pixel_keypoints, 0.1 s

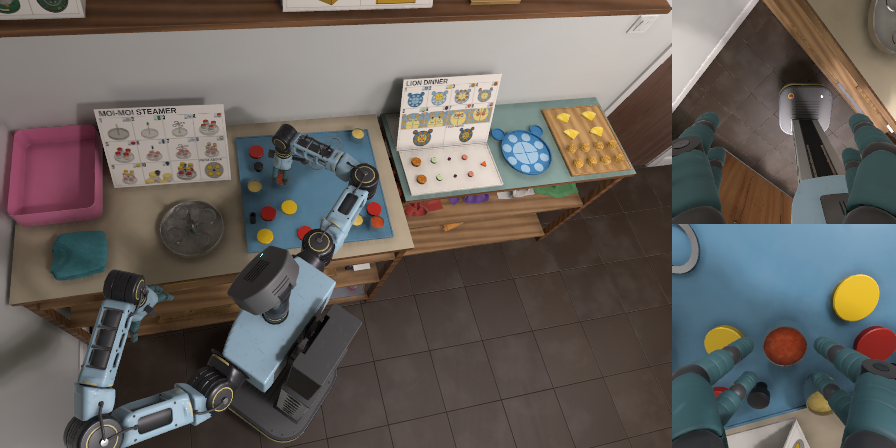R -199 -190 1753, -13 43 89, -17 88 -45, 53, tips 19 -34 131, 19 34 131, -19 35 131, -19 -35 131. L -490 231 1224, -14 43 89, 54 -72 43, 112, tips 19 66 131, 19 -66 131, -19 -66 131, -19 66 131. Base. Camera 1607, 14 -43 -89

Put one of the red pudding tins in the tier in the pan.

R447397504t500500500i500500500m500500499r500500500 L300612500329602500293662500 B500500500
